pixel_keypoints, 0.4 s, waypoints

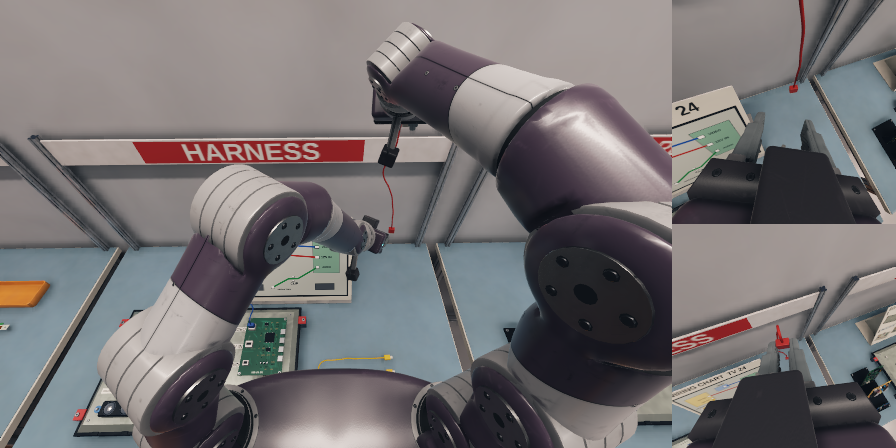R 132 -195 526, 26 -8 96, 96 8 -25, 17. L 102 30 734, 36 2 93, 86 39 -34, 53. Base. Camera 899, 0 -65 -76

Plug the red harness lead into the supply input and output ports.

R568313501563346497574346505 L554511512571513519542503512 B500500500
